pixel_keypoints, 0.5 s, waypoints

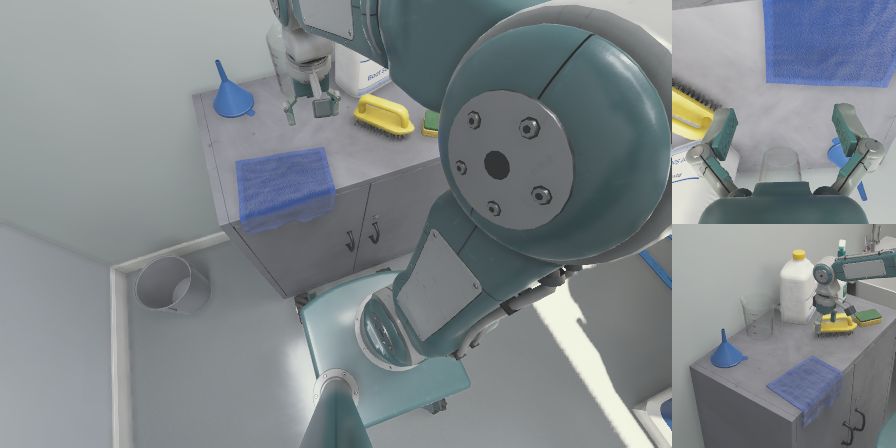R -42 -198 519, 0 44 90, -95 27 -13, 70. Camera 1461, 0 -44 -90

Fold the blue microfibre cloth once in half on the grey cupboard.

R465267520487355506456356527
